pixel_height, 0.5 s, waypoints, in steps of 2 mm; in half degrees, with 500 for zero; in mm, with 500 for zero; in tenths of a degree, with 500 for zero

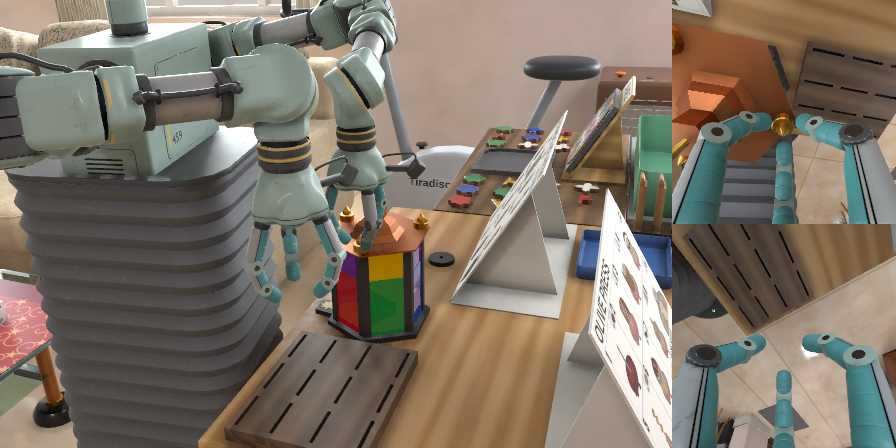R -70 392 734, 0 100 0, 15 0 -99, 44, tips 0 -30 147, 26 15 147, -26 15 147. L 14 454 995, 0 100 0, 32 0 -95, 30, tips 0 23 146, 20 -12 147, -20 -11 146. Base. Camera 1412, -2 40 92, 100 6 0

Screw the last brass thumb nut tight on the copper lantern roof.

R295282510500500500501t500501500i500500500m500500500 L359235479500341499501t500500500i500500500m500500500 B500500500
